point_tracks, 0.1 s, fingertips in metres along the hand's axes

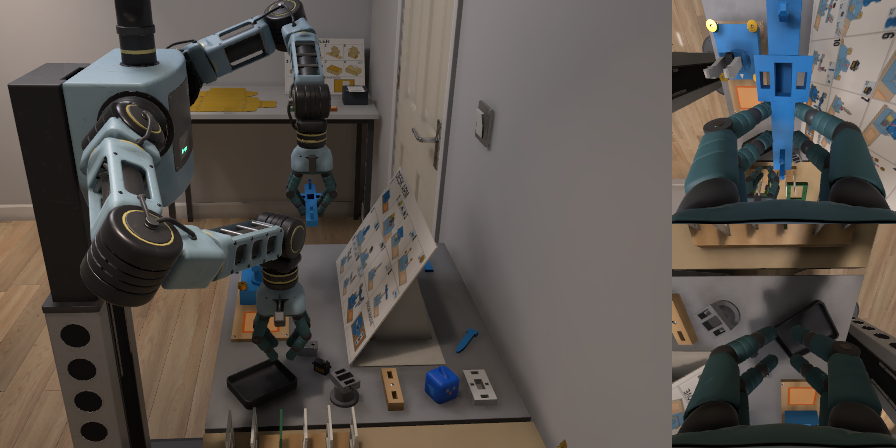R -94 216 1076, -2 90 44, -100 2 -7, 13, tips 18 -14 131, 19 15 131, -19 15 131, -19 -15 131. L -50 -38 1277, -1 90 43, 100 -2 7, 17, tips 18 16 130, 19 -18 131, -19 -18 130, -19 15 130. Base. Camera 1572, 2 -90 -43
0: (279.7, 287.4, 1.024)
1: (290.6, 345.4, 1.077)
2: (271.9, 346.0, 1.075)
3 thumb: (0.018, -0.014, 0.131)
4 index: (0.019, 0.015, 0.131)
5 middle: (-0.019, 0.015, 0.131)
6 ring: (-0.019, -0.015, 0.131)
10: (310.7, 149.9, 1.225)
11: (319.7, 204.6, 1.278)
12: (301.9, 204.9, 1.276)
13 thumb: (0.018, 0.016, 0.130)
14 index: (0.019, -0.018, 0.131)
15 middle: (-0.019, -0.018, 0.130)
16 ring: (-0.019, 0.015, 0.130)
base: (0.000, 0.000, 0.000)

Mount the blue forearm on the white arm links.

0: (279.8, 287.5, 1.024)
1: (290.8, 345.6, 1.077)
2: (272.0, 346.1, 1.075)
3 thumb: (0.018, -0.015, 0.131)
5 middle: (-0.019, 0.014, 0.131)
6 ring: (-0.019, -0.014, 0.131)
10: (276.1, 171.9, 1.234)
11: (282.4, 225.5, 1.287)
12: (271.6, 225.6, 1.285)
13 thumb: (0.018, -0.006, 0.120)
14 index: (0.019, 0.020, 0.107)
15 middle: (-0.019, 0.019, 0.107)
16 ring: (-0.019, -0.019, 0.109)
